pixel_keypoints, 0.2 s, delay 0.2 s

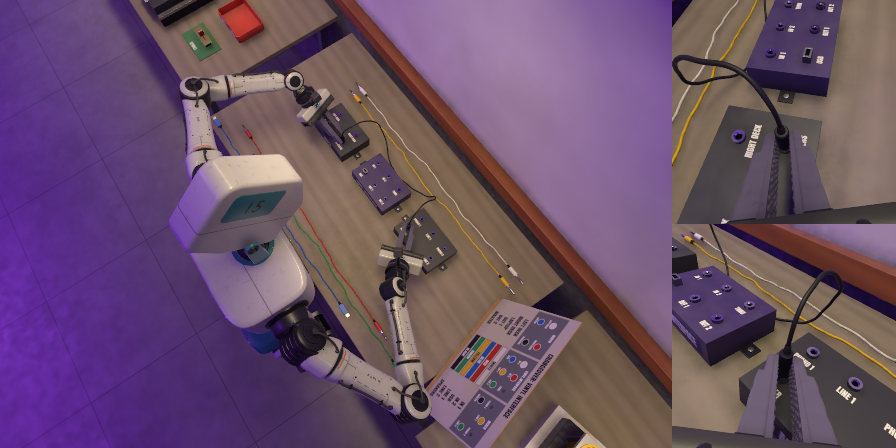R 230 16 1442, 28 -65 71, 96 25 -14, 13. L 16 -296 1556, 59 61 53, -59 77 -22, 12. Base. Camera 1459, -6 -31 -95

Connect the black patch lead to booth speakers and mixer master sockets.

R564545499564503501577509499 L482333499500378499507364501 B500500500
